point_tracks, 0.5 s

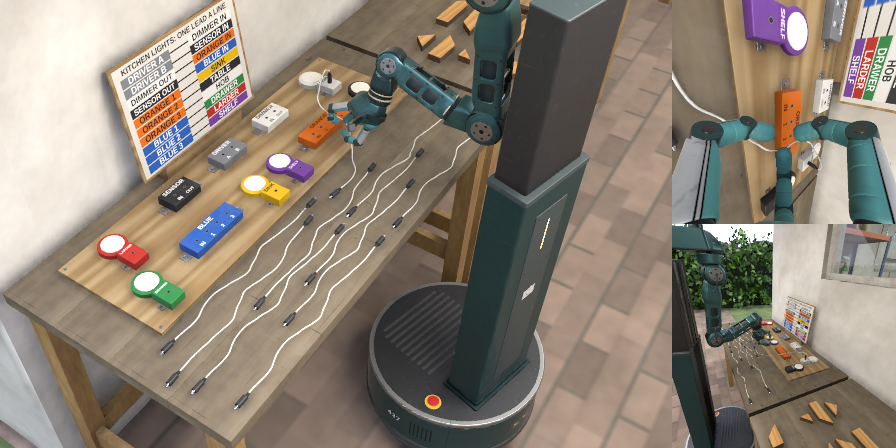R 11 -252 1997, -60 26 75, -27 -96 11, 24, tips 0 -20 137, 18 10 136, -18 10 136. Base. Camera 1346, 1 -70 -71
0: (369.0, 107.4, 1.906)
1: (341.6, 132.9, 1.994)
2: (336.9, 116.5, 1.999)
3: (0.000, -0.020, 0.137)
4: (0.018, 0.010, 0.136)
5: (-0.018, 0.010, 0.136)
base: (0.000, 0.000, 0.000)

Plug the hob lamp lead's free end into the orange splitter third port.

0: (359.7, 118.6, 1.858)
1: (343.1, 159.0, 1.930)
2: (345.2, 147.0, 1.960)
3: (0.000, -0.021, 0.137)
